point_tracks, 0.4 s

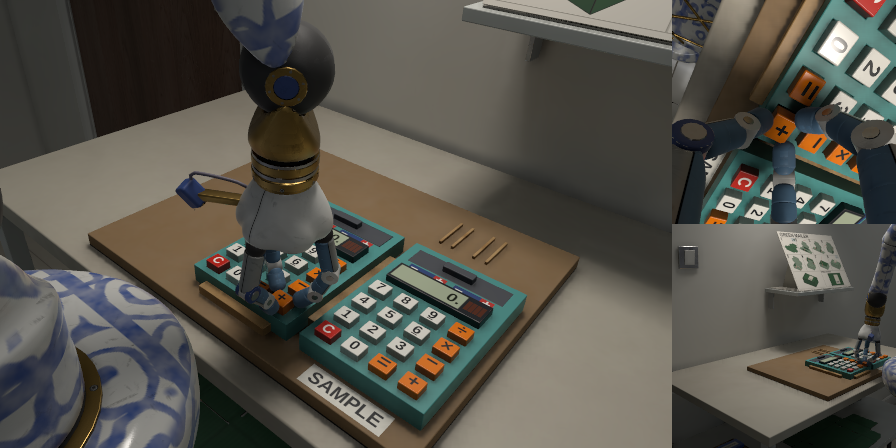R -56 73 598, -7 77 63, 62 -46 64, 20, tips 0 -18 146, 16 9 146, -16 9 146. Base. Camera 1252, 5 -84 -55
0: (283.7, 201.1, 0.522)
1: (268.7, 302.1, 0.585)
2: (294.5, 281.8, 0.611)
3: (0.000, -0.018, 0.146)
4: (0.016, 0.009, 0.146)
5: (-0.016, 0.009, 0.146)
base: (0.000, 0.000, 0.000)

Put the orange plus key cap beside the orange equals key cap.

0: (284.3, 197.8, 0.530)
1: (274.0, 298.4, 0.592)
2: (290.3, 286.3, 0.609)
3: (0.000, -0.011, 0.144)
4: (0.007, 0.003, 0.142)
5: (-0.008, 0.005, 0.142)
